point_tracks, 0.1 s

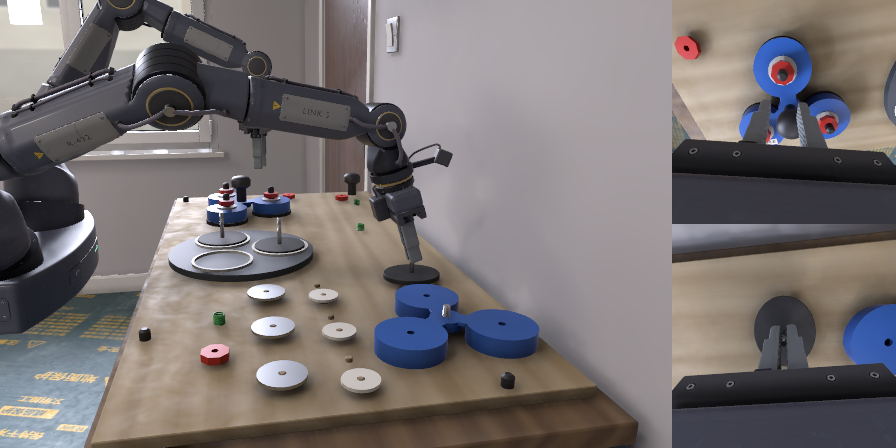R 129 49 929, 28 91 31, 19 26 -95, 6. L -184 -148 1339, 0 97 26, -9 26 -96, 30. Base. Camera 358, 0 -96 -27
0: (394.4, 185.8, 0.892)
1: (409.7, 249.9, 0.942)
2: (414.7, 254.8, 0.917)
10: (257.4, 110.9, 1.308)
11: (256.7, 163.1, 1.315)
12: (261.2, 160.0, 1.363)
base: (0.000, 0.000, 0.000)

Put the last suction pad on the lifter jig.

0: (379.8, 172.3, 0.891)
1: (396.5, 237.7, 0.937)
2: (400.0, 241.2, 0.918)
10: (257.2, 110.8, 1.308)
11: (256.5, 163.0, 1.315)
12: (261.0, 159.8, 1.363)
